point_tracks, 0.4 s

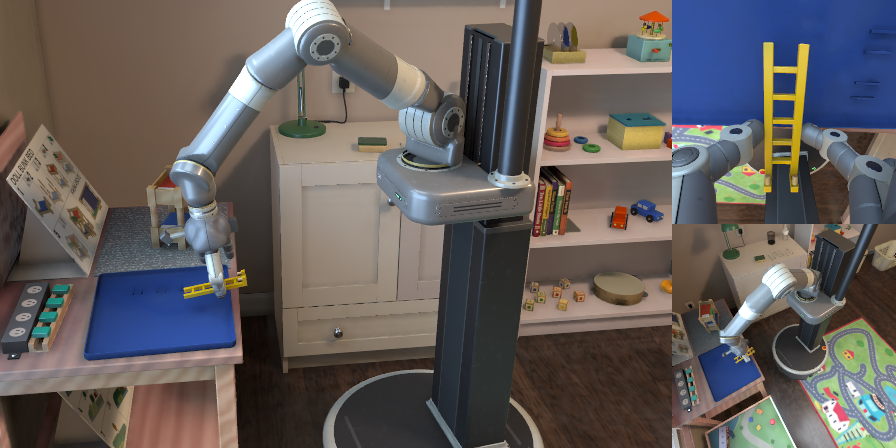R -263 130 1768, 12 87 47, -17 -45 88, 33, tips 0 -30 176, 30 113 166, 0 26 178, -30 113 166. Base. Camera 933, 1 -91 -42
0: (208.1, 234.7, 1.711)
1: (218.9, 287.0, 1.744)
2: (217.9, 275.0, 1.791)
3: (0.000, -0.030, 0.176)
4: (0.030, 0.113, 0.166)
5: (0.000, 0.026, 0.178)
6: (-0.030, 0.113, 0.166)
base: (0.000, 0.000, 0.000)

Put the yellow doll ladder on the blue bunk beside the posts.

0: (215.7, 205.7, 1.782)
1: (223.8, 255.4, 1.820)
2: (224.1, 247.6, 1.854)
3: (0.000, -0.029, 0.175)
5: (0.000, 0.022, 0.177)
